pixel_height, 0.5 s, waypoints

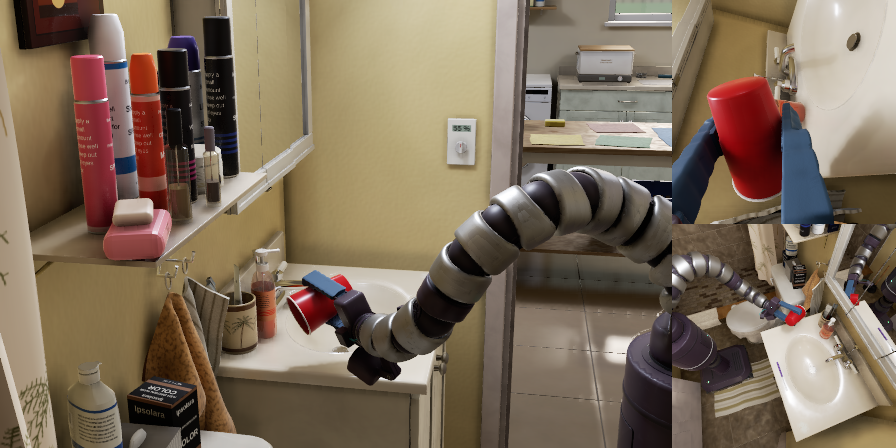R -29 694 1622, -43 19 88, 40 92 -1, 78. Camera 800, 0 29 96, 100 2 0

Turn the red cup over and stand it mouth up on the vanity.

R341316106473531579499
